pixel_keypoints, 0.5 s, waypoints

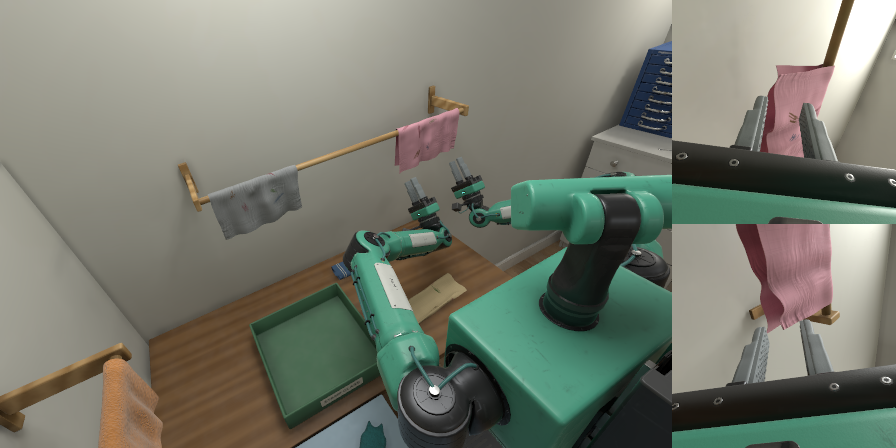R 427 -217 1186, -40 -92 5, 26 -16 -95, 32. L 254 -138 1129, -41 -91 6, 25 -17 -95, 32. Base. Camera 1730, -13 -79 -60

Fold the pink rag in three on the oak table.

R626433495608392496617384496 L583466503571414502564422502 B500500500
